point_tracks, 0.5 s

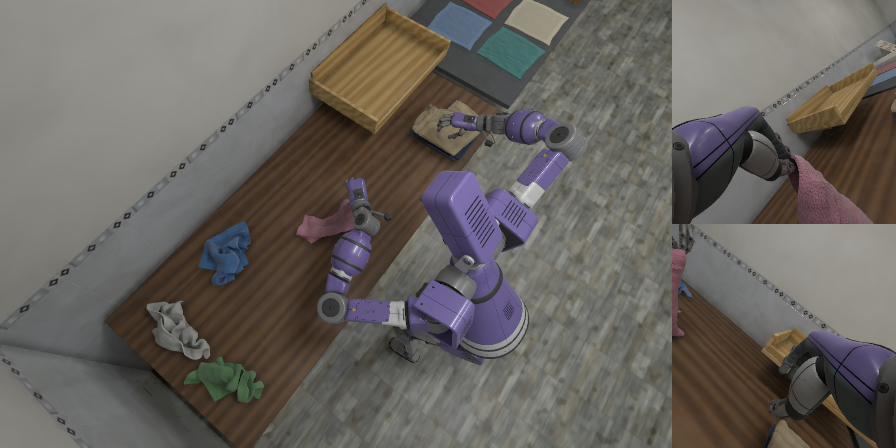R 444 -371 1634, -41 21 89, -83 -50 -26, 40, tips 15 19 124, 21 74 125, 4 75 125, -12 75 122. L 72 -137 1483, -13 -17 98, 16 97 19, 0, tips 16 -38 125, 21 -49 125, 6 -46 125, -12 -47 122. Base. Camera 1583, 2 -41 -91
0: (464.7, 118.6, 1.527)
1: (449.9, 135.8, 1.642)
2: (438.6, 127.6, 1.626)
3: (0.015, 0.019, 0.124)
4: (0.021, 0.074, 0.125)
5: (0.004, 0.075, 0.125)
6: (-0.012, 0.075, 0.122)
10: (360.8, 188.6, 1.366)
11: (354.9, 188.5, 1.485)
12: (354.1, 183.1, 1.481)
13: (0.016, -0.038, 0.125)
14: (0.021, -0.049, 0.125)
15: (0.006, -0.046, 0.125)
16: (-0.012, -0.047, 0.122)
base: (0.000, 0.000, 0.000)

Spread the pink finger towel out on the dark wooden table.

0: (464.7, 118.5, 1.527)
1: (449.8, 135.7, 1.641)
2: (438.6, 127.5, 1.626)
10: (374.5, 190.6, 1.408)
11: (368.1, 192.7, 1.527)
12: (367.2, 187.4, 1.525)
13: (0.019, -0.071, 0.109)
14: (0.019, -0.029, 0.116)
15: (0.005, -0.038, 0.121)
